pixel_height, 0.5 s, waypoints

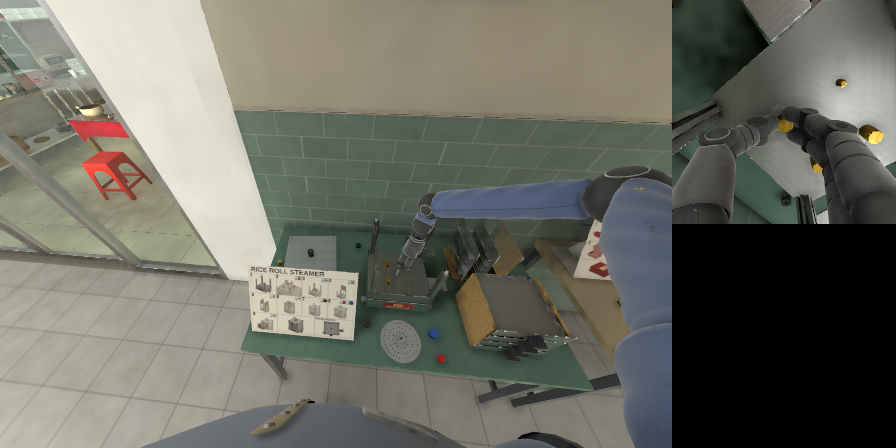R 331 882 600, 0 100 0, -72 0 -70, 5, tips 0 -18 176, 15 6 177, -15 14 177. Base. Camera 978, 0 71 70, 100 0 0

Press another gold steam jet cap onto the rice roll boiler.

R406263099500500500511t500494500i500506501m500506500 B500500500
